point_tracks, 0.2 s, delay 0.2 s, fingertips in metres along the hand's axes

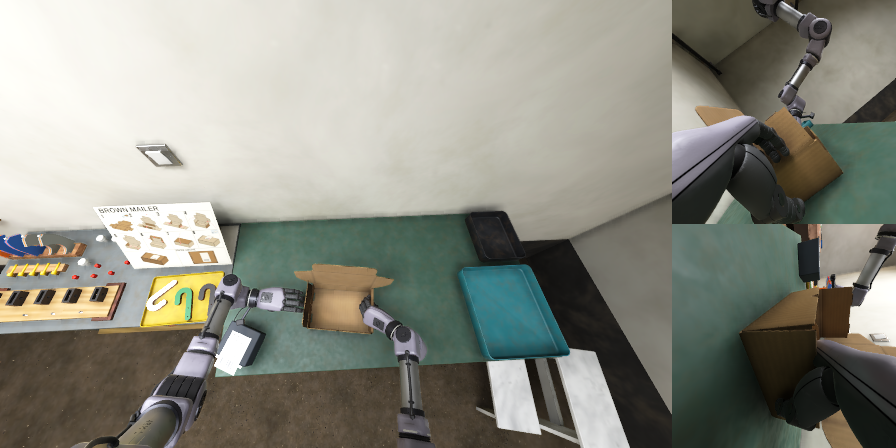R 139 318 876, 6 -30 95, -100 -9 3, 5, tips 13 41 122, 22 60 125, 5 61 125, -12 61 121, -31 61 109. L -153 311 829, 64 38 66, -76 23 61, 56, tips 15 -11 124, 24 -82 125, 5 -82 125, -14 -82 121, -36 -83 110. Base. Head 8 62. Camera 952, 0 -47 -88
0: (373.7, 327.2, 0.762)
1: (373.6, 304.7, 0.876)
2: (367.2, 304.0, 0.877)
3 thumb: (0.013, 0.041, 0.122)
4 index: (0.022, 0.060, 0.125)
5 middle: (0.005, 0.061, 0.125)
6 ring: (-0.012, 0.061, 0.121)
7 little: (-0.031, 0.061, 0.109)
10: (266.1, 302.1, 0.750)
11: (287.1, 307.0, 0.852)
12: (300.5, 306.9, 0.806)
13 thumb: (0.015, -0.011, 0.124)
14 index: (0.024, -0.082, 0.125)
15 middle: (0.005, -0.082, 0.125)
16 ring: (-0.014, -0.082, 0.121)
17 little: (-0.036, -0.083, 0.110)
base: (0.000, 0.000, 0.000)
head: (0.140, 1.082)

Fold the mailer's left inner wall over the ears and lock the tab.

0: (373.9, 327.7, 0.763)
1: (373.1, 305.0, 0.877)
2: (368.0, 304.5, 0.877)
3 thumb: (0.014, 0.054, 0.118)
4 index: (0.022, 0.056, 0.123)
5 middle: (0.005, 0.057, 0.124)
6 ring: (-0.012, 0.059, 0.121)
7 little: (-0.030, 0.061, 0.109)
10: (289.9, 303.3, 0.741)
11: (303.9, 309.0, 0.847)
12: (320.3, 309.1, 0.808)
14 index: (0.024, -0.083, 0.126)
17 little: (-0.035, -0.083, 0.110)
